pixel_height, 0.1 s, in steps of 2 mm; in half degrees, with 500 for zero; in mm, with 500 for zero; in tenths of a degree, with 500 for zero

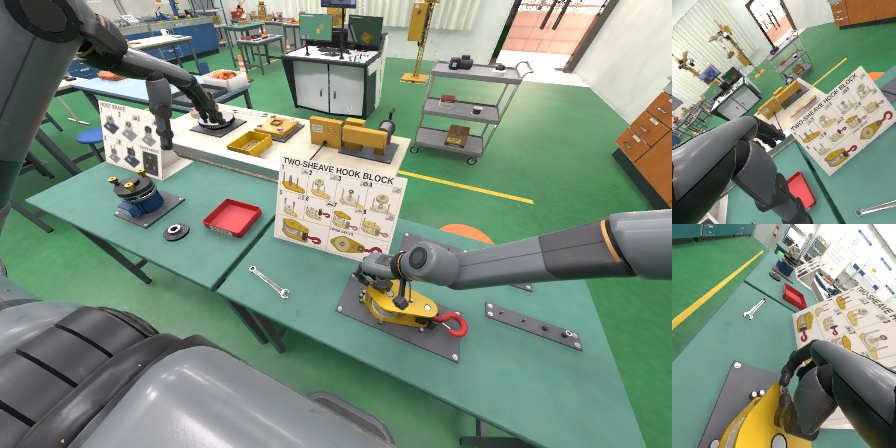R 95 566 298, -1 100 -1, -74 0 68, 1, tips 16 32 107, 25 56 109, 6 44 67, -13 40 59. L -273 190 425, 0 100 0, -40 0 -92, 96, tips 17 13 122, 29 -106 123, 6 -107 125, -18 -107 121. Base. Camera 1436, 0 73 68, 100 0 0

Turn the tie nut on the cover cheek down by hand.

R370284435501513499499t502506498i499495497m500500498r500501499 L192128623 B500500500
